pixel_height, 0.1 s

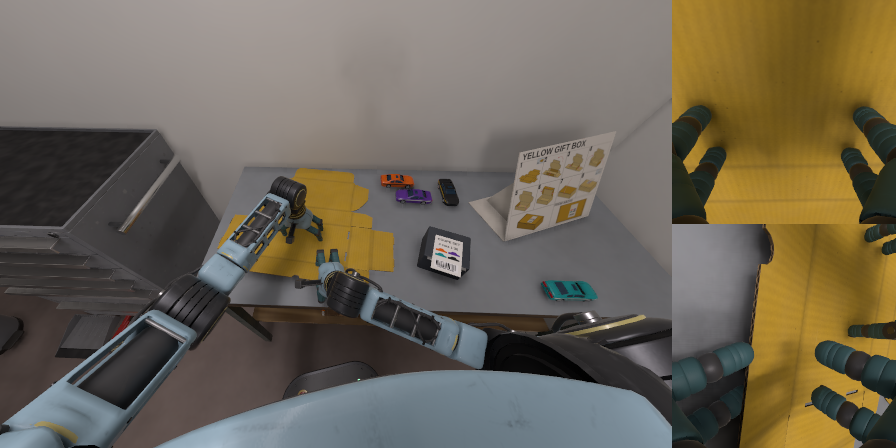R -36 595 276, -26 78 57, -2 -59 81, 37, tips 19 -26 110, 19 27 112, -19 27 112, -19 -30 114. L -109 604 427, 3 98 18, -99 -1 17, 103, tips 18 58 130, 19 -61 130, -19 -55 131, -19 56 131. Base. Head -12 53. Camera 622, 0 80 60, 100 0 0

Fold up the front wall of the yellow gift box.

R323267035500507482501t500499500i500501501m500501501r500504496 L302233005500499499484t501488503i500526504m500500500r500500500 B500500500
